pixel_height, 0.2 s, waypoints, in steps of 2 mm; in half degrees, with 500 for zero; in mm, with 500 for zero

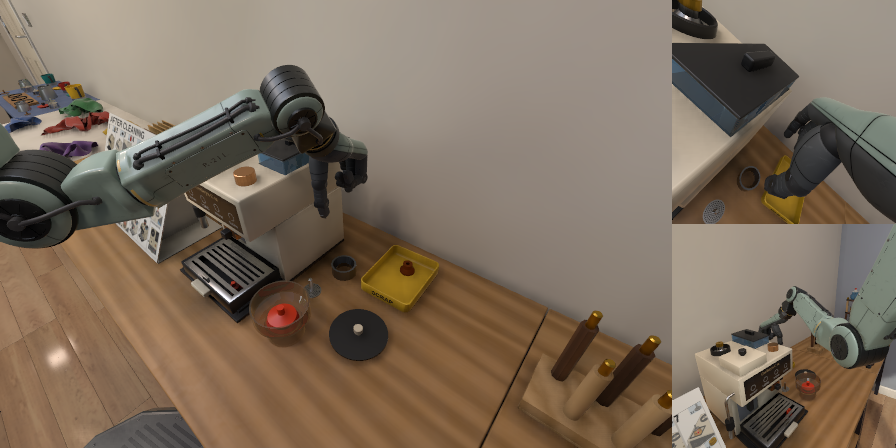R -19 362 571, 0 100 3, 52 -2 86, 50, tips 19 9 148, 20 104 150, 8 53 89, -14 48 80. Camera 1309, -3 60 80, 100 6 0

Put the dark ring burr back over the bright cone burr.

R339218447500489499501t500500500i500501500m500500499r500500500
